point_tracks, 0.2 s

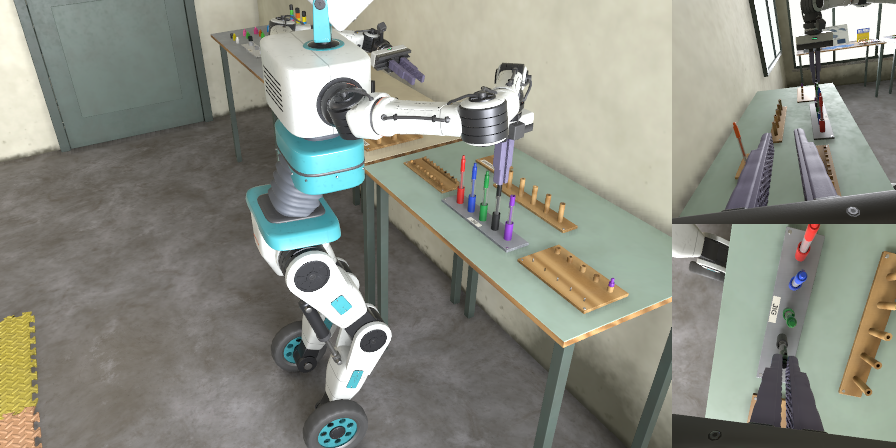R 410 -114 1507, 6 84 54, 87 -31 38, 6. L 251 -454 1894, 52 63 -58, -85 32 -42, 26. Base. Camera 890, -4 -84 -54
0: (504.5, 132.6, 1.442)
1: (495.9, 178.4, 1.503)
2: (503.9, 175.6, 1.512)
10: (393.2, 59.5, 1.964)
11: (409.5, 79.2, 1.885)
12: (421.1, 76.1, 1.904)
base: (0.000, 0.000, 0.000)

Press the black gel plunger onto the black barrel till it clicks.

0: (504.6, 134.1, 1.443)
1: (496.5, 179.7, 1.504)
2: (502.6, 177.6, 1.512)
10: (393.7, 59.4, 1.963)
11: (410.0, 79.2, 1.884)
12: (421.6, 76.1, 1.903)
